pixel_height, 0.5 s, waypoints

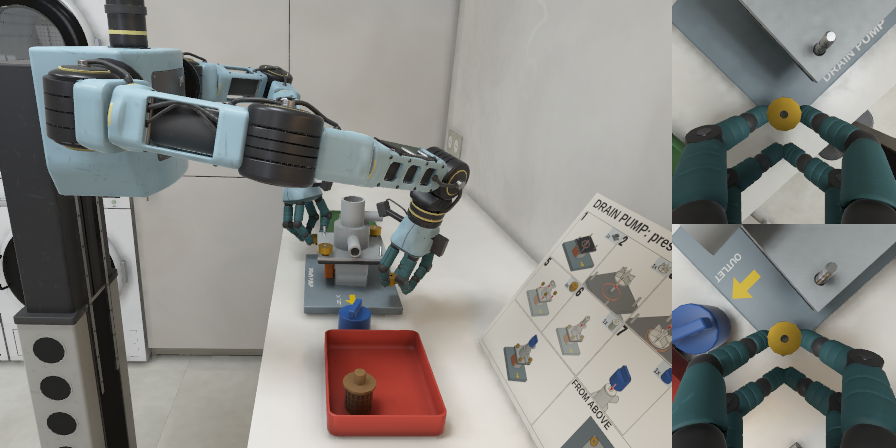R 129 399 817, -20 97 17, 64 0 77, 19, tips 18 -17 130, 19 18 131, -19 5 126, -19 -5 126. L -44 398 1031, 19 97 -18, -68 -1 -73, 20, tips 19 18 131, 19 -18 131, -19 -6 126, -19 5 126. Base. Camera 463, 1 34 94, 100 -4 0

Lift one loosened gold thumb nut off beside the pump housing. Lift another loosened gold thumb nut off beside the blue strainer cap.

R398299032500505500485t500521490i500465479m500480487r500520487 L308250031500500500485t500483493i500525488m500510495r500491495 B500500500
